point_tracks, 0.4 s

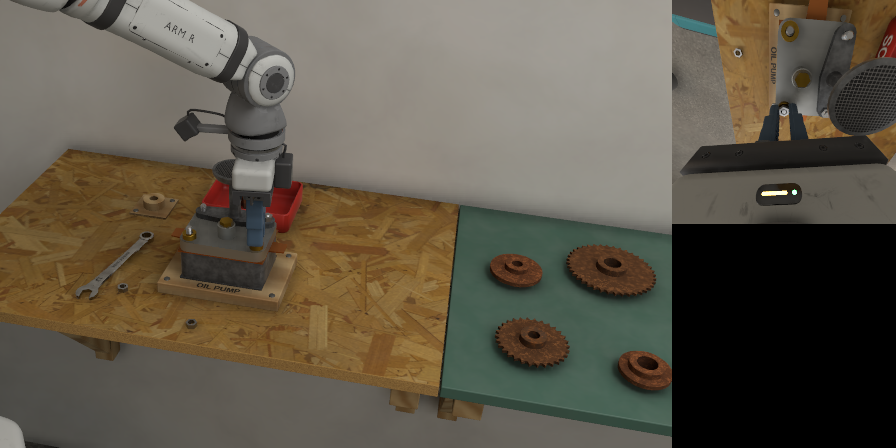R -106 11 1066, -6 85 53, 3 -53 85, 13. Camera 685, 6 -84 -53
0: (255.6, 149.9, 1.003)
1: (253.5, 238.2, 1.052)
2: (256.2, 224.8, 1.080)

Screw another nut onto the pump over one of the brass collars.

0: (255.8, 149.5, 1.003)
1: (250.3, 236.8, 1.054)
2: (259.6, 225.3, 1.079)
